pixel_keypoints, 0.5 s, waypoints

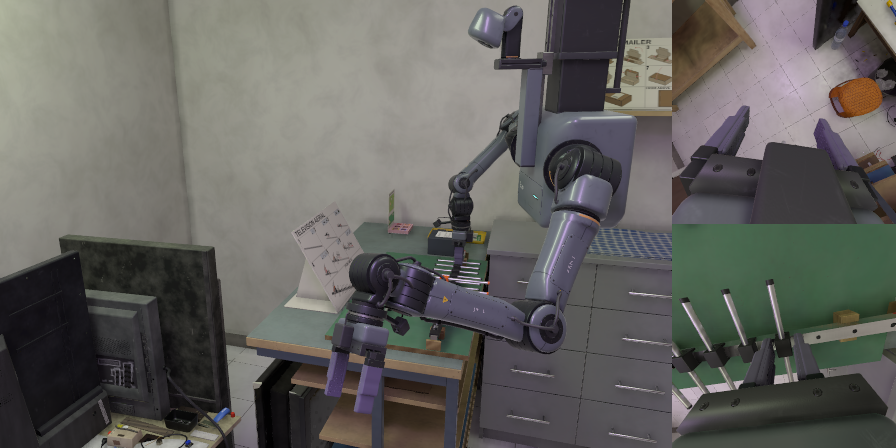R 453 134 1995, 2 96 28, 32 -27 91, 29. L 20 286 896, -22 97 -14, -46 2 89, 94. Base. Camera 769, -2 -96 -28

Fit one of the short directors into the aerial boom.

R618495495617546495617540496 L526649500
